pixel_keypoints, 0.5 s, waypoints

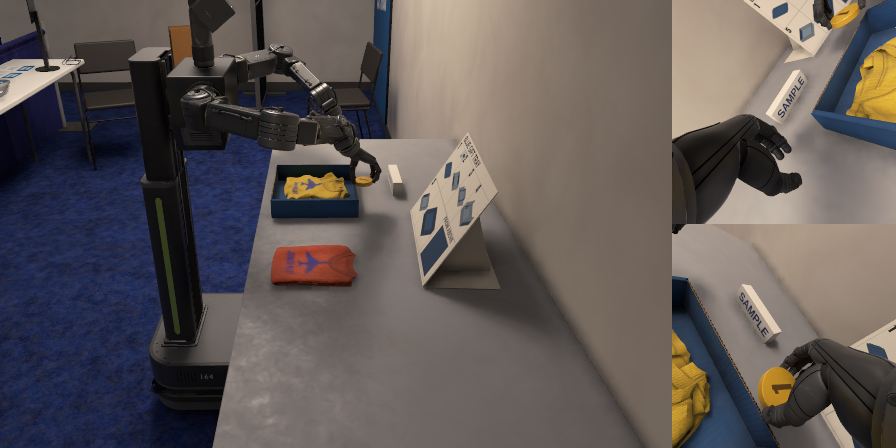R 84 -138 1798, 0 89 46, 92 -19 36, 48, tips 12 9 105, 17 69 105, 3 70 105, -11 64 102, -23 66 91. L 33 -269 2074, 0 89 46, -90 -20 38, 26, tips 12 -20 105, 18 -59 105, 3 -58 105, -11 -59 102, -24 -60 92. Base. Camera 808, 1 -89 -46

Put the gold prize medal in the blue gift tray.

R502387494493445496509440493t501519497i500488498m500493499r500499500l500500500 L508337500503385499513387501t500500500i500500500m500500500r501499500l500500500 B500500500
